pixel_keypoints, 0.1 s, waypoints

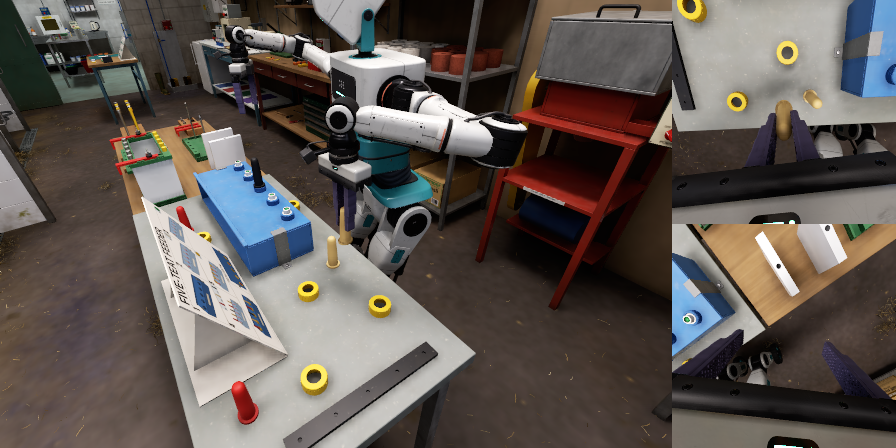R -364 -494 1375, 4 82 57, 17 -57 80, 128. L 22 -4 801, 4 82 57, -63 -42 65, 22. Base. Camera 643, -4 -82 -57

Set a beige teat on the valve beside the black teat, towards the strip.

R407277500406330500419315500 L484395549483457543491465550 B500500500
